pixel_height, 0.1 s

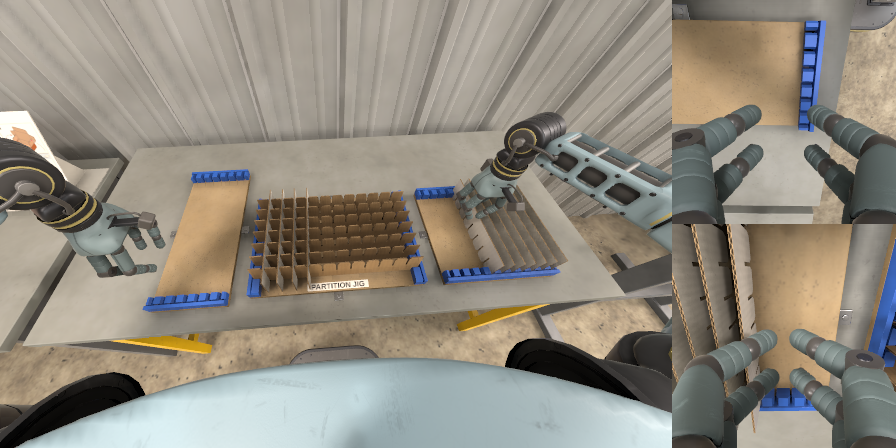R 355 483 357, -1 100 -1, -100 -1 -8, 9, tips 18 -13 131, 19 12 131, -19 12 131, -19 -12 131. L -375 412 191, 0 100 0, 9 0 -100, 34, tips 19 25 131, 19 -25 131, -19 -25 131, -19 25 131. Base. Head -4 57. Camera 593, 0 84 54, 100 0 0

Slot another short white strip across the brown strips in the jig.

R483210099500500499501t500500500i500500500m500501500r500500500 L144255181500500500500t500500500i500500500m500500500r500500500 B500500500
